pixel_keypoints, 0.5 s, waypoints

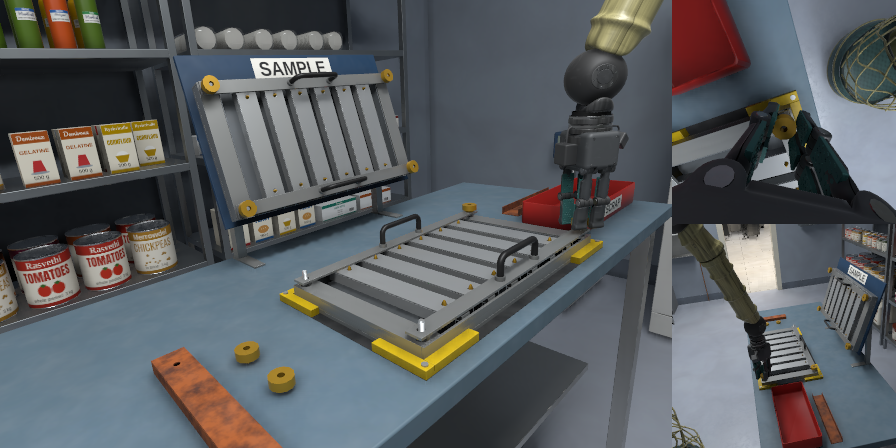R 431 -14 735, 8 95 29, 8 28 -96, 25. Base. Camera 295, -8 -95 -29

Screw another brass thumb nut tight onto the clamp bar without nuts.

R749384501723484490763488512 B500500500
